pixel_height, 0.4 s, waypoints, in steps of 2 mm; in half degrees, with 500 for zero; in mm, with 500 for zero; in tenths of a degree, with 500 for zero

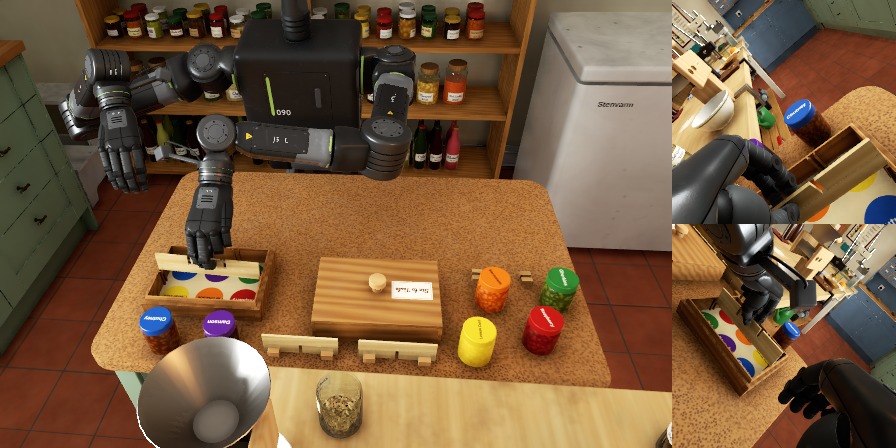R -410 593 837, 4 99 -13, 28 -14 -95, 60, tips 14 9 124, 21 84 125, 4 84 125, -13 85 122, -28 87 109. L -254 655 662, -1 99 -15, 10 15 98, 0, tips 17 -43 122, 25 -56 124, 5 -56 124, -10 -43 56, -22 -42 51. Base. Camera 1590, -2 66 75, 100 3 0

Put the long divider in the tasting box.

R141176499500500500501t500500500i500500500m500500500r500499500l500500500 L209261463500500500500t503477488i496514494m500510495r500500500l500500500
